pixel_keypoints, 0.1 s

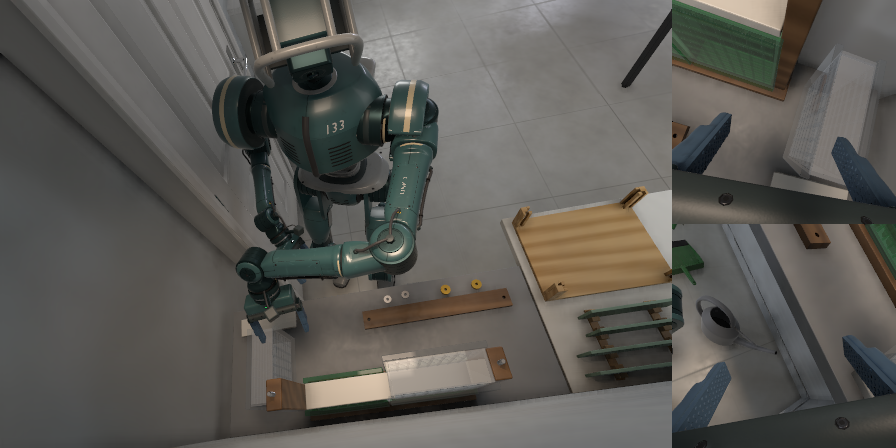R -95 148 1124, 59 77 26, -22 46 -86, 110. L -127 263 837, 24 84 48, -97 26 3, 99. Base. Camera 1076, -16 -47 -87

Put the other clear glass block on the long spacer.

R447524500476549500463583500 L430604501423668501470650501 B505484459
